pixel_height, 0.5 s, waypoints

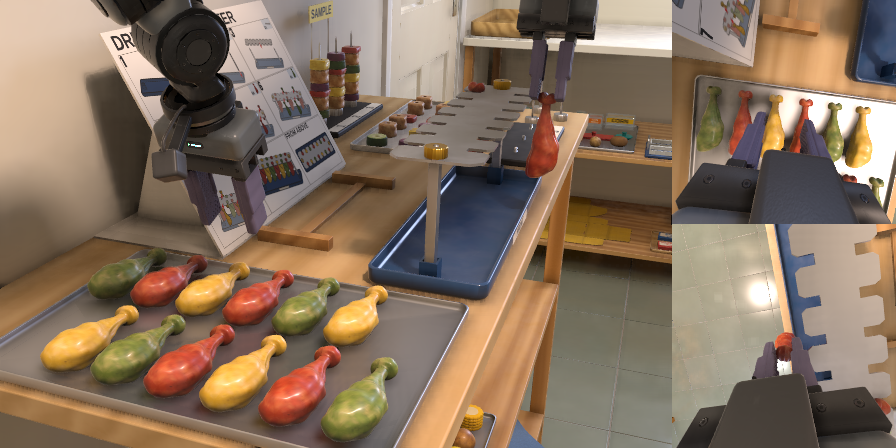R 276 214 1037, -12 94 -32, -93 0 37, 21. L -109 296 796, 14 93 35, 91 2 -41, 45. Base. Camera 397, 0 36 93, 100 0 0

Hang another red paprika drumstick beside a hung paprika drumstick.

R545081176500500500497 L178234068460499515500 B500500500
